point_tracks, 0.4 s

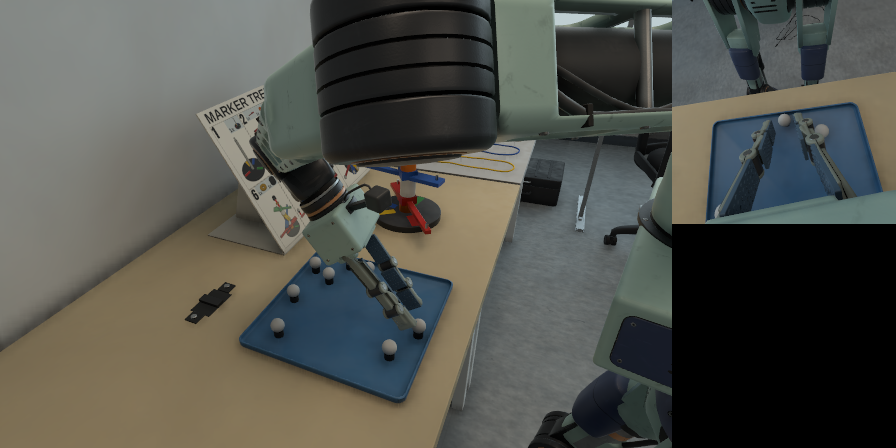R 98 117 640, 59 77 24, -33 50 -80, 31. Base. Camera 491, -5 -86 -51
0: (355.1, 240.7, 0.611)
1: (407.0, 293.6, 0.661)
2: (399.4, 316.8, 0.620)
base: (0.000, 0.000, 0.000)

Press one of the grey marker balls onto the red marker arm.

0: (365.2, 254.3, 0.618)
1: (414.7, 310.1, 0.659)
2: (410.4, 324.5, 0.634)
